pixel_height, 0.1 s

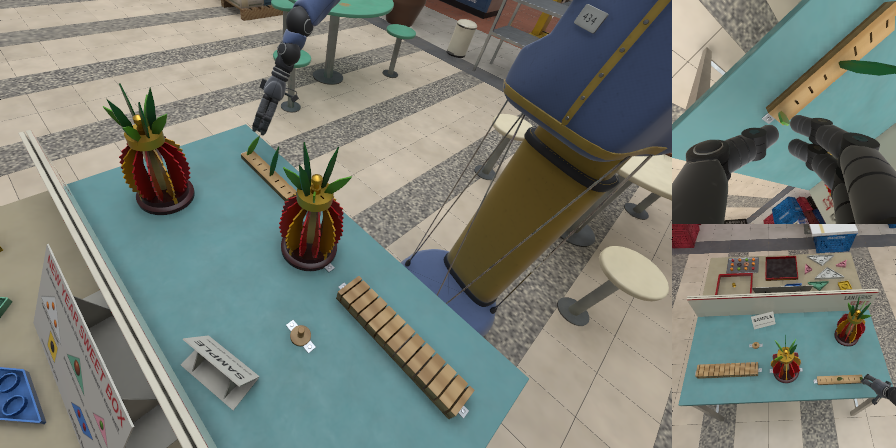R -181 700 1027, -33 85 -42, 6 -42 -90, 11, tips 0 -18 177, 15 16 178, -15 16 178. Base. Camera 813, 10 76 65, 99 -13 0

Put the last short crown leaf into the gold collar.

R259128106500501501501t500500500i500500500m500500500 B500500499
